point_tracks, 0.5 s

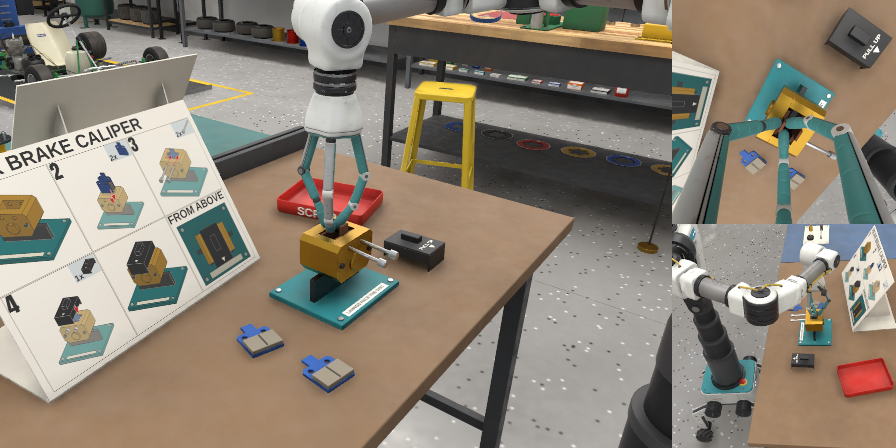R -6 -3 919, -2 89 45, 80 28 -53, 7, tips 0 -10 200, 7 4 200, -9 5 199. Base. Camera 527, 2 -90 -44
0: (332.4, 146.9, 0.865)
1: (324.0, 218.5, 0.926)
2: (337.8, 223.4, 0.912)
3: (0.000, -0.010, 0.200)
4: (0.007, 0.004, 0.200)
5: (-0.009, 0.005, 0.199)
base: (0.000, 0.000, 0.000)

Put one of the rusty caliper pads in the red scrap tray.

0: (332.8, 145.5, 0.864)
1: (323.0, 216.9, 0.926)
2: (339.4, 222.6, 0.909)
3: (0.000, 0.008, 0.193)
4: (-0.017, -0.010, 0.189)
5: (0.015, -0.009, 0.189)
